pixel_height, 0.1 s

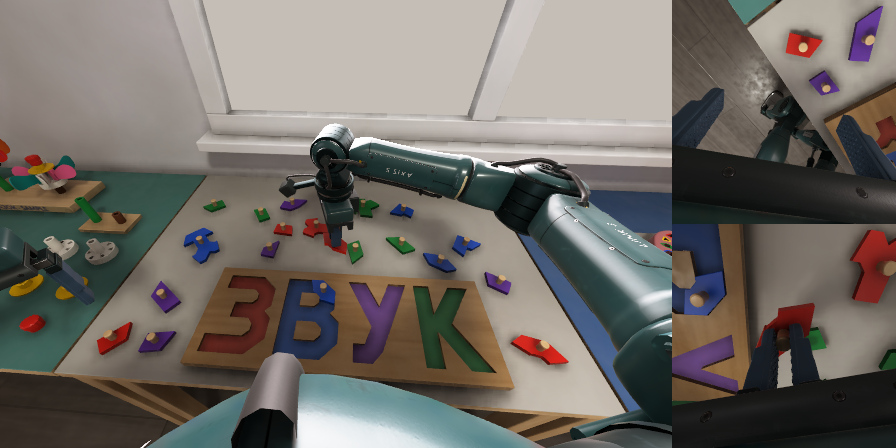R -2 404 385, 1 100 1, -21 -1 98, 13. L -398 319 155, 0 100 -1, 77 1 64, 110. Base. Camera 489, 0 69 73, 100 0 0

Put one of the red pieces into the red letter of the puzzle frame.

R308246085500499501487 L026320170 B500500500
